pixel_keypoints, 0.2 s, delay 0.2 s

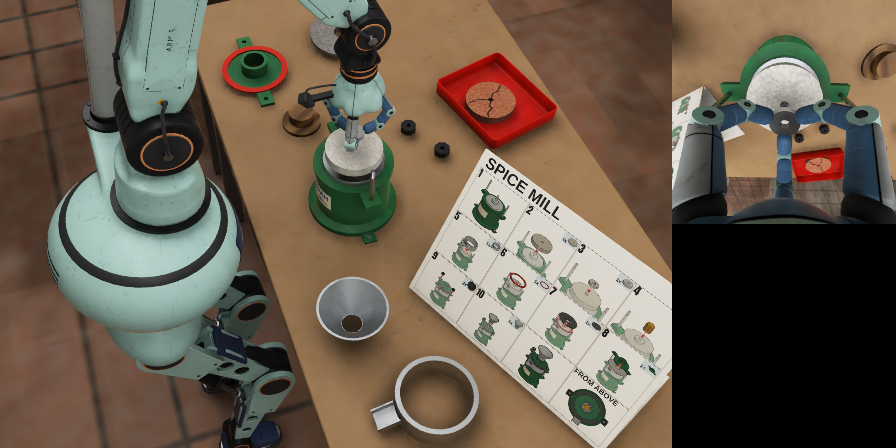R 34 -155 1441, -1 59 81, 18 -79 58, 28, tips 0 -21 132, 19 11 132, -19 11 131. Base. Camera 1275, 0 -58 -82

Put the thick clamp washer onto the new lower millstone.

R520295503516379506520359500t500505497i493496496m507497497 B500500500
